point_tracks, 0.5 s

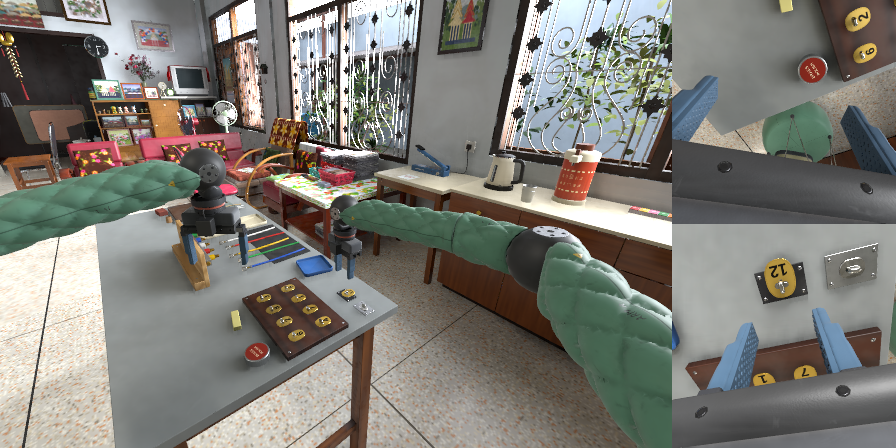R 26 150 957, 0 92 40, 61 31 -73, 50. L -273 80 697, 0 92 40, 100 1 -1, 110. Camera 619, 0 -92 -40
0: (343.6, 236.2, 0.909)
1: (336.6, 265.3, 0.983)
2: (350.3, 274.7, 0.932)
10: (209.5, 209.1, 0.650)
11: (245.7, 257.5, 0.697)
12: (190.1, 257.1, 0.698)

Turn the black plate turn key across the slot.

0: (340.1, 227.9, 0.891)
1: (333.2, 258.4, 0.964)
2: (347.1, 267.4, 0.913)
10: (209.5, 209.1, 0.650)
11: (245.8, 257.5, 0.697)
12: (190.2, 257.1, 0.698)
